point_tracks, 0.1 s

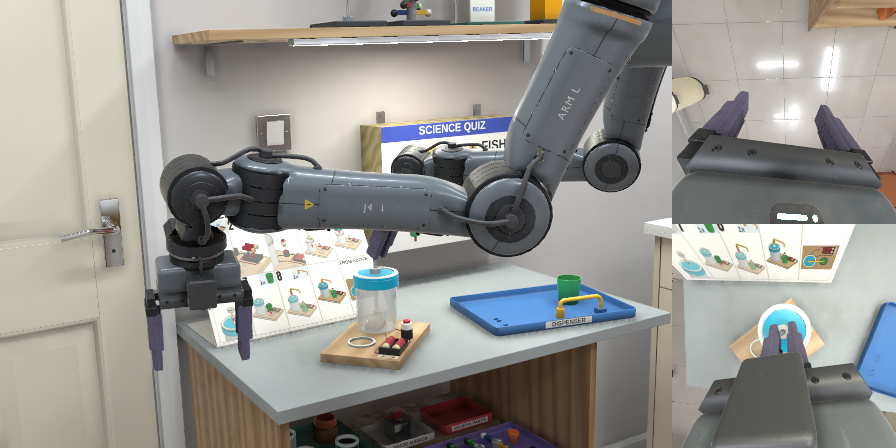R 86 54 1672, -29 80 53, 74 -16 65, 13. L -165 156 996, -2 94 34, 96 -8 27, 94. Base. Camera 570, -4 -98 -20
0: (396.0, 202.2, 1.609)
1: (370.8, 250.9, 1.662)
2: (382.2, 248.0, 1.683)
10: (196.3, 260.2, 0.954)
11: (246.2, 345.1, 1.011)
12: (152.8, 356.2, 0.980)
base: (0.000, 0.000, 0.000)

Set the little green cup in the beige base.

0: (415.2, 193.6, 1.623)
1: (383.1, 244.0, 1.663)
2: (407.5, 237.8, 1.710)
10: (196.6, 260.1, 0.956)
11: (246.4, 344.9, 1.012)
12: (153.1, 355.9, 0.982)
